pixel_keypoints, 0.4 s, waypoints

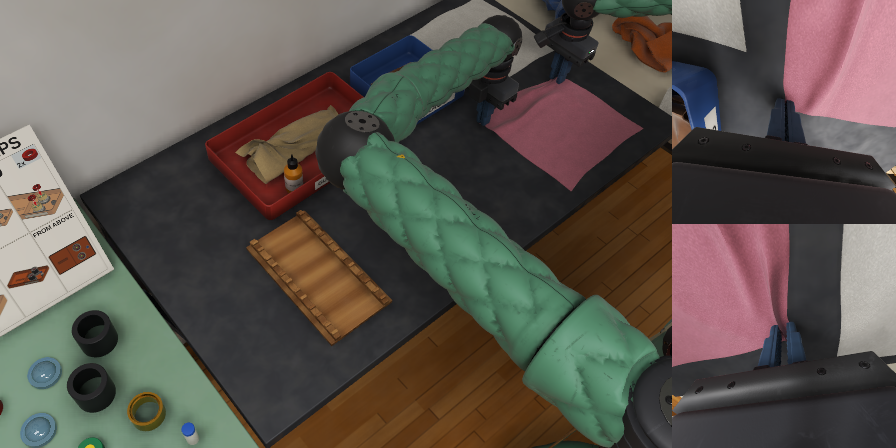R 508 -340 1581, 0 59 81, -62 -63 46, 10. L 321 -231 1502, 3 62 79, 62 60 -50, 2. Base. Camera 1091, 0 -59 -81

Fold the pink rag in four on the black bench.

R735217501724284502716276500 L654277501650346500641336502 B500500500
